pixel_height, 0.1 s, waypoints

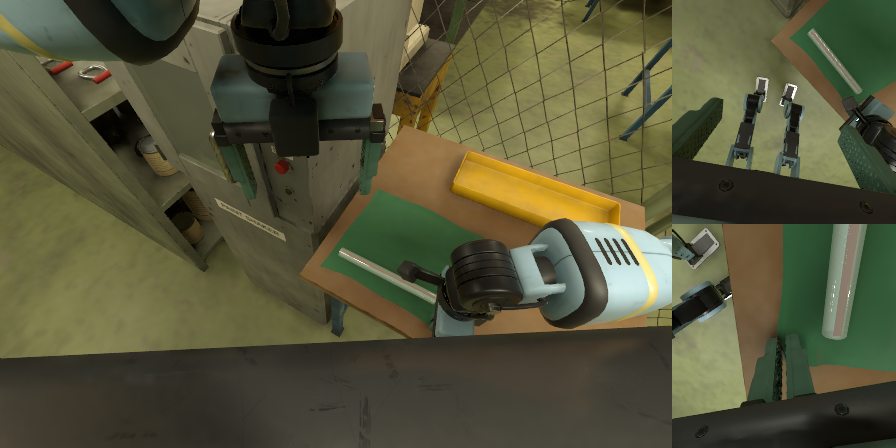R 185 542 148, 1 100 0, 29 0 96, 6. L -30 229 207, 0 100 0, 100 0 5, 110. Base. Camera 555, 0 83 56, 100 0 0

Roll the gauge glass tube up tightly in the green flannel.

R436319011501500500502 L307182326 B500500500
